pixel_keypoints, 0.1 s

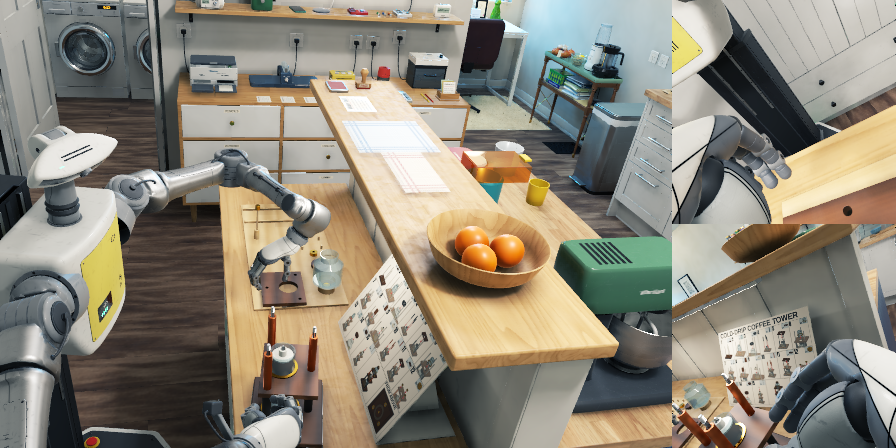R -122 317 1022, -31 -1 95, 95 -9 31, 19, tips 16 33 134, 25 69 135, 6 68 135, -11 69 131. L -188 158 1698, -10 85 52, 92 -12 38, 66, tips 12 -10 134, 25 -92 136, 6 -92 135, -11 -93 131. Base. Camera 1888, 8 -86 -50

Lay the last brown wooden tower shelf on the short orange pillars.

R445807500416774499441767501t500500500i500500500m500500500r500500500 L435528525446579519421581528t500500500i500500500m500500500r500501500 B500500500
